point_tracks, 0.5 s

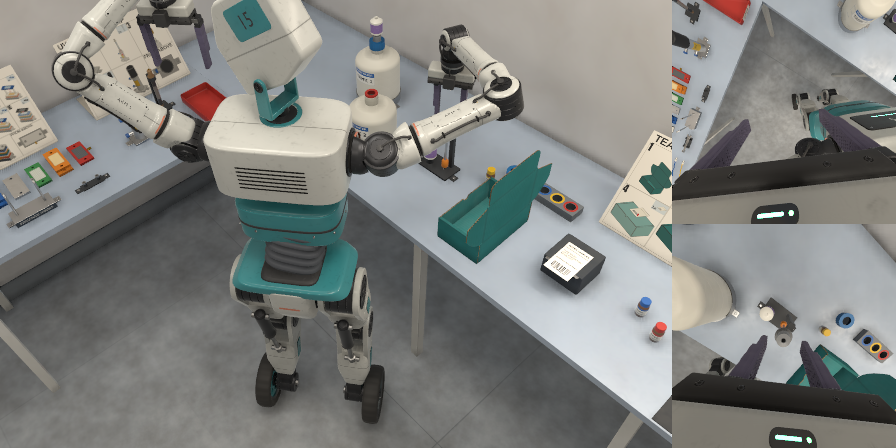R 338 -327 1825, 8 66 75, 93 22 -29, 62. L -395 -418 1569, 8 66 75, 98 10 -19, 128. Base. Camera 1413, -8 -66 -75
0: (450.6, 80.3, 1.736)
1: (434.7, 111.5, 1.837)
2: (461.5, 116.1, 1.813)
10: (168.2, 17.8, 1.479)
11: (208.5, 61.7, 1.555)
12: (154.9, 59.1, 1.582)
base: (0.000, 0.000, 0.000)

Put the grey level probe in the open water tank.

0: (449.7, 91.3, 1.764)
1: (434.1, 121.5, 1.866)
2: (460.6, 126.1, 1.842)
